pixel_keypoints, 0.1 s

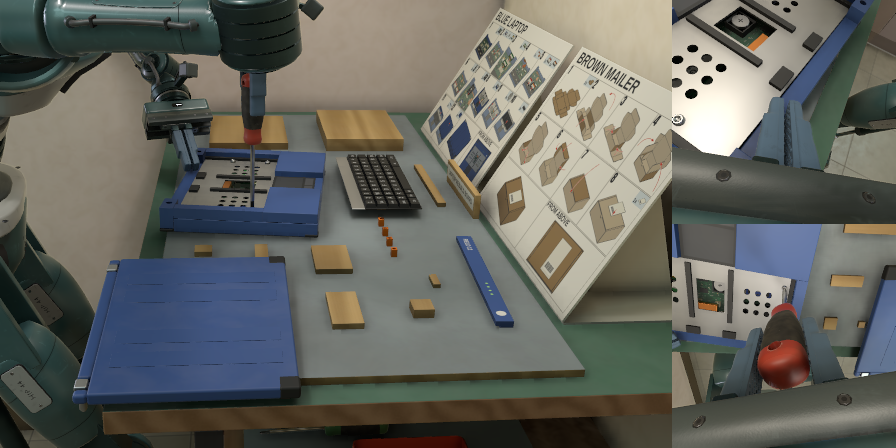R -117 -171 1236, -3 93 37, 37 36 -86, 33. L -244 -104 1466, 32 81 -49, -91 13 -39, 3. Base. Camera 506, 3 -93 -37

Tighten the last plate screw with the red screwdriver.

R416195500420318496414328505 L339330502347412502362409503 B500500500
